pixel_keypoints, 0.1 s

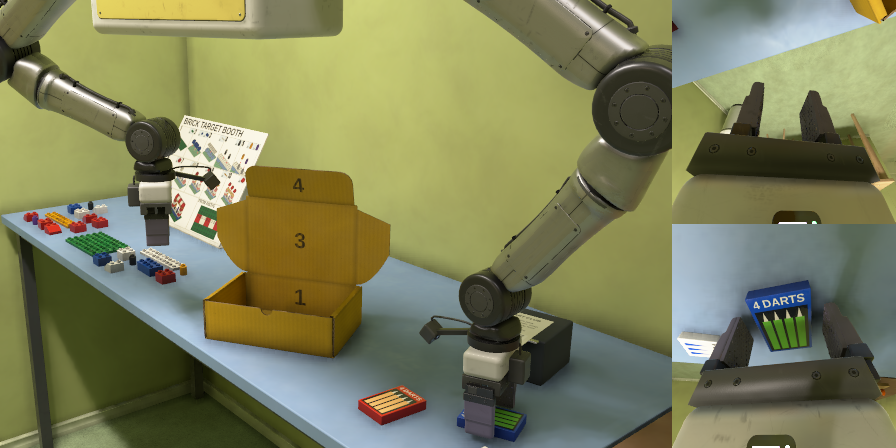R 215 260 1056, 2 96 26, 49 -24 84, 82. L -320 19 1372, -2 96 27, 20 27 -94, 44. Base. Camera 556, 1 -96 -27

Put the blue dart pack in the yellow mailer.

R656658500644795513661761488 B500500500
